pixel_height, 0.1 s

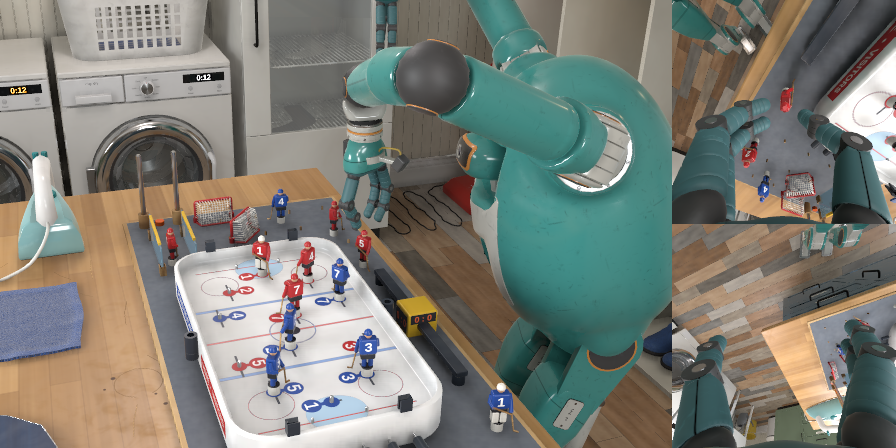R 102 405 1718, -1 100 0, 2 0 -100, 126, tips 0 -75 146, 12 74 147, -12 74 147. L 57 611 1318, 3 100 2, -63 4 -77, 30, tips 0 24 145, 12 -23 147, -12 -23 146. Base. Camera 718, 0 43 90, 100 -1 0

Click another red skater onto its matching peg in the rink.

R382043313 L364217103500500500499t500499500i500501500m500501500
